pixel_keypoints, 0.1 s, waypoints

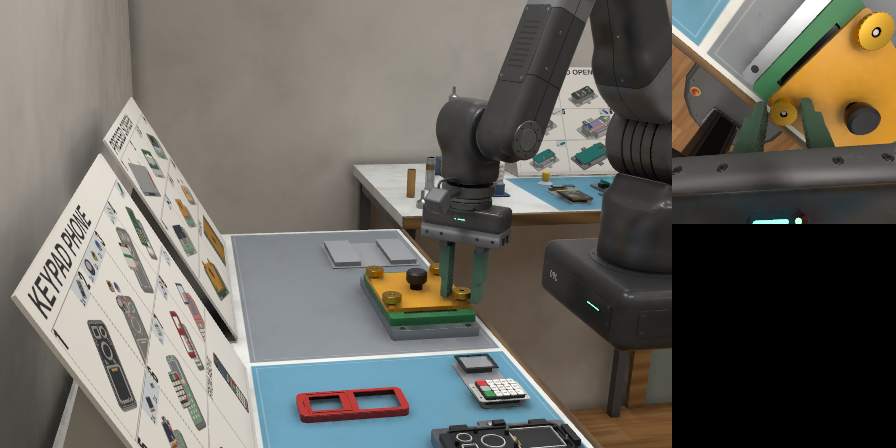R 172 91 1076, -2 96 27, -86 -16 48, 33. Base. Camera 424, 2 -96 -27

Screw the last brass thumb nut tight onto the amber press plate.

R629471500643600506605595494 B500500500
